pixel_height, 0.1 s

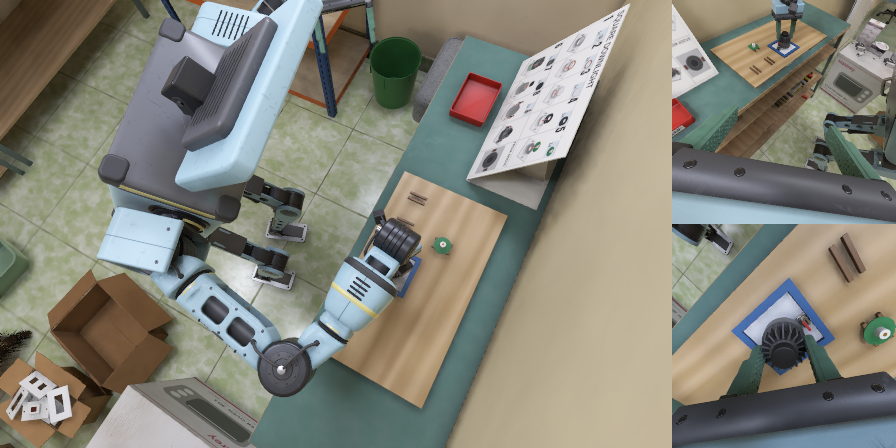R 46 959 207, 0 100 0, 83 0 56, 50. L -47 773 704, 12 60 -79, -99 9 -9, 110. Base. Camera 1025, -9 95 31, 100 10 0

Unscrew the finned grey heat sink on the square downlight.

R392264066500447500490 B500500500
